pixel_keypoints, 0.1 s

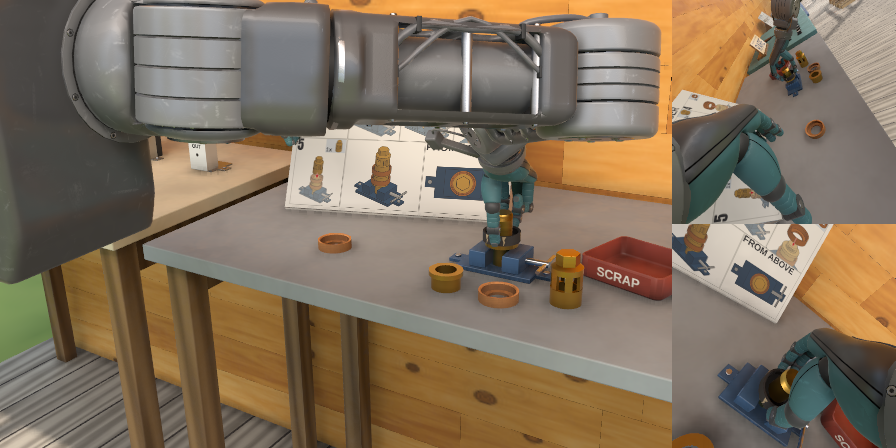R 249 8 1169, 5 94 35, 48 -33 81, 48, tips 15 15 124, 24 79 125, 6 78 125, -10 40 64. L -132 -148 1336, 5 94 34, -96 -5 29, 96, tips 15 12 123, 21 -106 124, 4 -106 125, -13 -107 122. Base. Camera 483, -4 -94 -34

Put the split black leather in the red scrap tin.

R666382497658506502669489492t503535490i498480496m499481494r500500497 L416265500 B500500500
